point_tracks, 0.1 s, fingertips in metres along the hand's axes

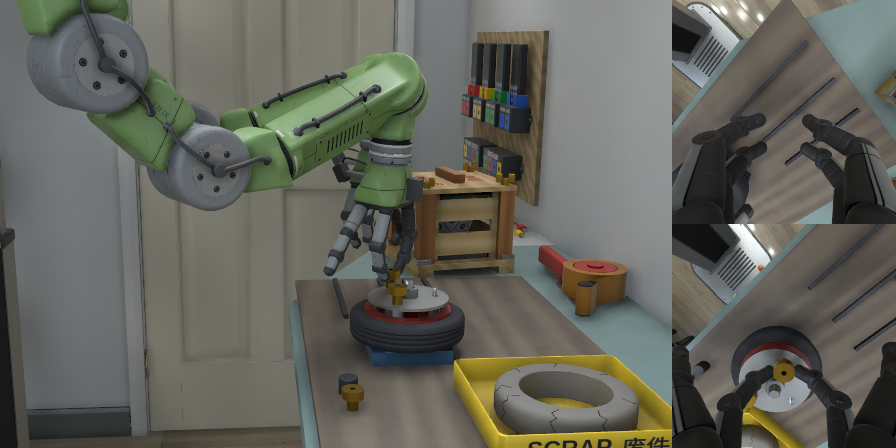R 64 59 1186, -7 96 26, 56 -18 81, 126, tips 19 -102 129, 18 103 128, -18 18 148, -18 -18 148. L 66 24 1371, -1 98 22, 64 -16 75, 40, tips 18 28 147, 18 -28 146, -18 -28 146, -18 28 146. Base. Camera 442, 1 -98 -22
0: (386.6, 182.1, 1.155)
1: (351.7, 276.0, 1.127)
2: (405.1, 253.5, 1.245)
3 thumb: (0.019, -0.102, 0.129)
4 index: (0.018, 0.103, 0.128)
5 middle: (-0.018, 0.018, 0.148)
6 ring: (-0.018, -0.018, 0.148)
10: (376.5, 165.5, 1.344)
11: (385.9, 234.4, 1.393)
12: (364.0, 240.9, 1.348)
13 thumb: (0.018, 0.028, 0.147)
14 index: (0.018, -0.028, 0.146)
15 middle: (-0.018, -0.028, 0.146)
16 ring: (-0.018, 0.028, 0.146)
base: (0.000, 0.000, 0.000)

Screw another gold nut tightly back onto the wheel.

0: (389.3, 182.2, 1.159)
1: (338.6, 269.2, 1.162)
2: (428.3, 258.2, 1.223)
5 middle: (-0.018, 0.007, 0.144)
6 ring: (-0.018, -0.006, 0.144)
10: (376.8, 165.6, 1.344)
11: (386.1, 234.6, 1.393)
12: (364.2, 241.0, 1.348)
